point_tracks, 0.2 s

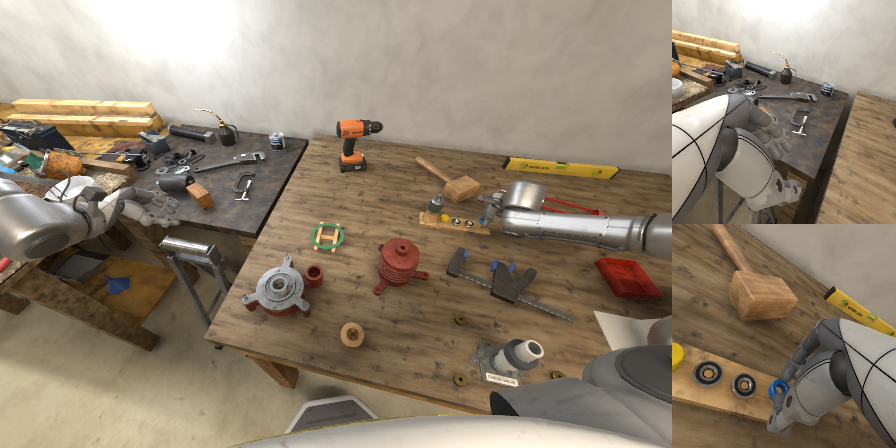R 514 -13 850, 0 65 76, 44 -68 59, 8, tips 17 34 122, 18 67 123, 7 48 69, -11 46 61. L -390 -23 581, 54 24 81, 54 64 -55, 34, tips 14 -26 134, 26 -76 135, 7 -76 136, -11 -43 71. Base. Camera 689, 0 -65 -76
0: (501.0, 193.3, 0.759)
1: (482.9, 221.8, 0.842)
2: (483.6, 216.5, 0.858)
3: (0.017, 0.034, 0.122)
4: (0.018, 0.067, 0.123)
5: (0.007, 0.048, 0.069)
6: (-0.011, 0.046, 0.061)
10: (105.3, 196.5, 0.484)
11: (172.8, 220.3, 0.566)
12: (168.9, 206.3, 0.596)
13: (0.014, -0.026, 0.134)
14: (0.026, -0.076, 0.135)
15: (0.007, -0.076, 0.136)
16: (-0.011, -0.043, 0.071)
base: (0.000, 0.000, 0.000)

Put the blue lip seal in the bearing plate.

0: (497.9, 188.9, 0.731)
1: (479.5, 218.2, 0.816)
2: (479.9, 214.2, 0.828)
3: (0.017, 0.039, 0.120)
4: (0.019, 0.062, 0.121)
5: (0.007, 0.047, 0.069)
10: (104.9, 196.7, 0.484)
11: (172.6, 220.4, 0.566)
12: (168.7, 206.5, 0.596)
14: (0.026, -0.076, 0.136)
16: (-0.011, -0.044, 0.070)
